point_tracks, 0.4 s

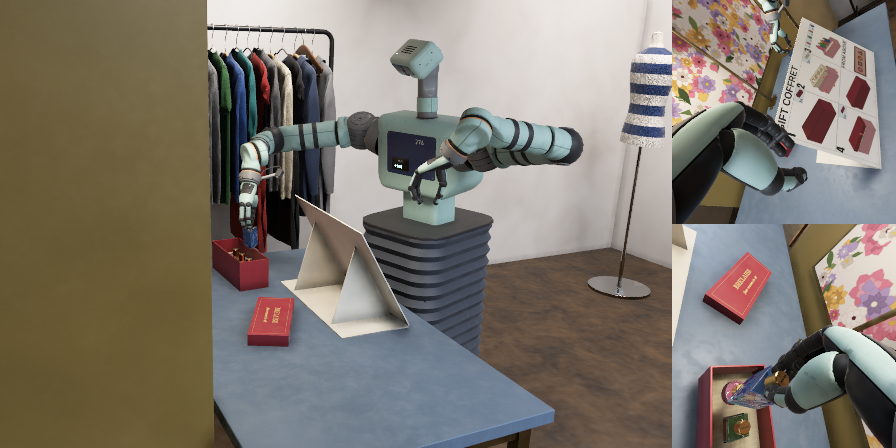R -247 -2 1922, 2 93 36, -25 35 -90, 11, tips 12 29 104, 17 53 105, 4 52 104. L 216 -57 1564, -3 96 28, 93 12 -34, 23, tips 12 -22 104, 17 -58 105, 4 -57 105. Base. Camera 707, 3 -96 -27
0: (246.4, 182.3, 1.879)
1: (251.1, 220.3, 1.936)
2: (247.1, 224.1, 1.908)
3: (0.012, 0.029, 0.104)
4: (0.017, 0.053, 0.105)
5: (0.004, 0.052, 0.104)
10: (430.7, 147.8, 1.531)
11: (436.3, 199.7, 1.557)
12: (418.2, 197.6, 1.571)
13: (0.012, -0.022, 0.104)
14: (0.017, -0.058, 0.105)
15: (0.004, -0.057, 0.105)
base: (0.000, 0.000, 0.000)

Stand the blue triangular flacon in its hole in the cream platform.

0: (238.8, 178.5, 1.905)
1: (245.1, 216.4, 1.958)
2: (240.8, 218.8, 1.942)
3: (0.014, 0.041, 0.100)
4: (0.017, 0.043, 0.102)
5: (0.004, 0.049, 0.103)
10: (430.7, 147.7, 1.531)
11: (436.3, 199.7, 1.557)
12: (418.2, 197.6, 1.572)
